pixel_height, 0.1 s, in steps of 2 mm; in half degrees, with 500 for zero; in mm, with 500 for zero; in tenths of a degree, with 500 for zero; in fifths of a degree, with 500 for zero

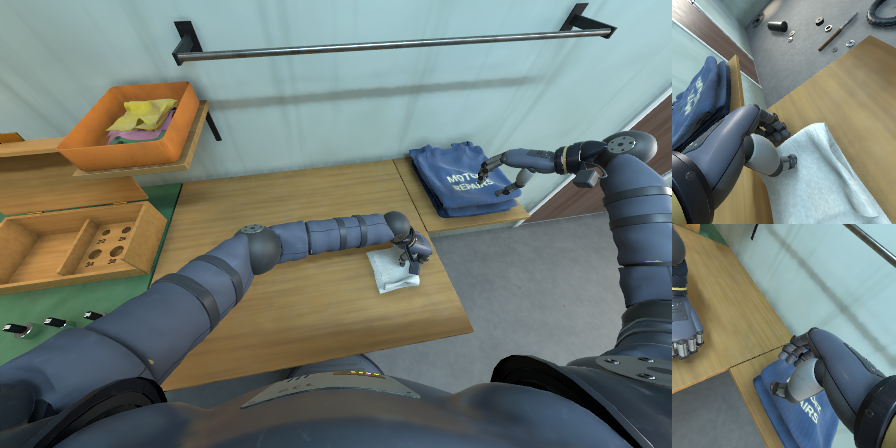R 417 430 434, -17 98 11, -68 -19 70, 37, tips 15 21 125, 21 72 126, 4 72 125, -12 73 122, -28 76 109. L 230 636 307, -6 100 -1, -98 -7 -21, 29, tips 15 -25 125, 21 -68 126, 4 -69 125, -13 -69 121, -28 -71 110. Base. Head -3 54. Camera 1453, 0 81 58, 100 0 0

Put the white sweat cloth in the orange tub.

R490185511t500500501i500499500r500500500l500501500 L409261408500500500498t500498500i500501500m500500500r500503500l500503500 B500500500 E500500
